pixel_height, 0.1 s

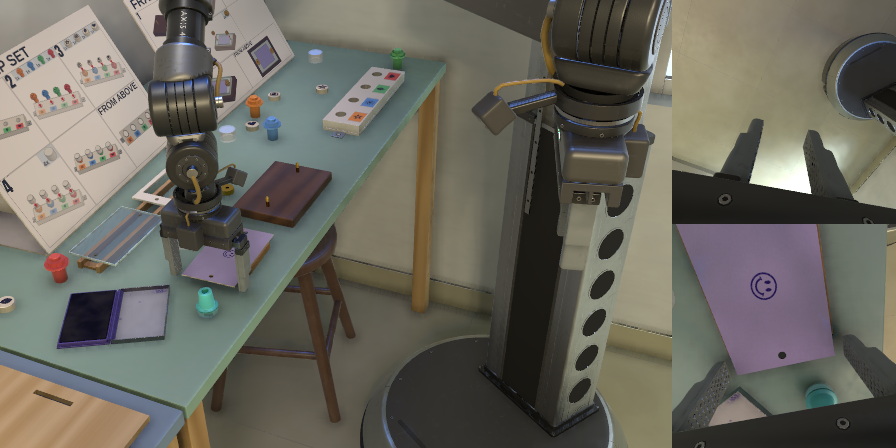R -214 759 961, 0 100 0, 93 0 -36, 108. L 203 430 585, 0 100 0, 18 0 98, 40. Base. Camera 781, -1 57 82, 100 3 0

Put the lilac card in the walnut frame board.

R208273022500500500460 L571238351 B500500500
